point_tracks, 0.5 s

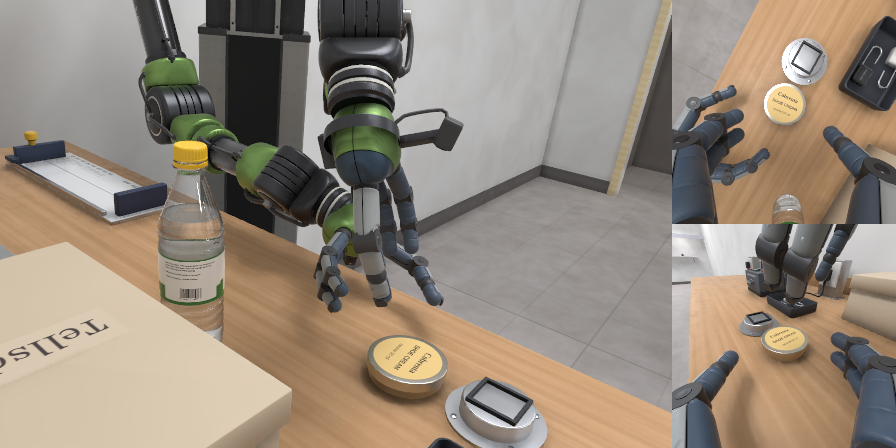R 55 78 624, 25 60 -76, -93 -6 -36, 102, tips 0 -60 145, 12 59 147, -12 60 147. L 53 37 535, 22 93 31, -26 36 -89, 87, tips 0 53 146, 12 -51 146, -12 -51 146. Camera 359, 8 -92 -38
0: (354.6, 227.7, 0.715)
1: (431.8, 293.6, 0.646)
2: (333.8, 291.6, 0.602)
3: (0.000, -0.060, 0.145)
4: (0.012, 0.059, 0.147)
5: (-0.012, 0.060, 0.147)
10: (364.7, 140.0, 0.498)
11: (379.0, 287.3, 0.487)
12: (398.6, 239.7, 0.583)
13: (0.000, 0.053, 0.146)
14: (0.012, -0.051, 0.146)
15: (-0.012, -0.051, 0.146)

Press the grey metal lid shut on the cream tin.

0: (349.2, 198.5, 0.727)
1: (424.0, 260.0, 0.657)
2: (327.0, 255.4, 0.614)
3: (0.000, -0.060, 0.146)
4: (0.012, 0.058, 0.147)
10: (364.5, 139.7, 0.498)
11: (378.8, 287.1, 0.487)
12: (398.5, 239.5, 0.583)
15: (-0.012, -0.052, 0.146)
